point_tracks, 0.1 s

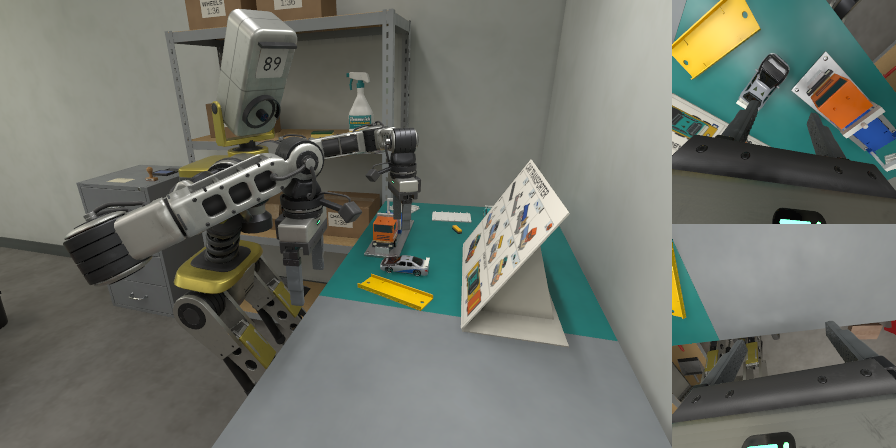R -47 95 654, 4 93 36, -23 36 -90, 110. L 173 -11 1009, 4 93 37, -13 -36 92, 69. Base. Camera 1294, -4 -93 -37
0: (302.5, 212.4, 0.611)
1: (317.9, 260.9, 0.713)
2: (295.4, 298.5, 0.596)
10: (401.4, 175.0, 0.965)
11: (395.7, 213.3, 1.050)
12: (405.3, 225.2, 0.968)
base: (0.000, 0.000, 0.000)

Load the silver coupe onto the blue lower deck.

0: (302.5, 212.4, 0.611)
1: (317.9, 260.8, 0.713)
2: (295.4, 298.5, 0.596)
10: (404.9, 186.1, 0.941)
11: (404.3, 224.4, 1.026)
12: (403.6, 237.7, 0.945)
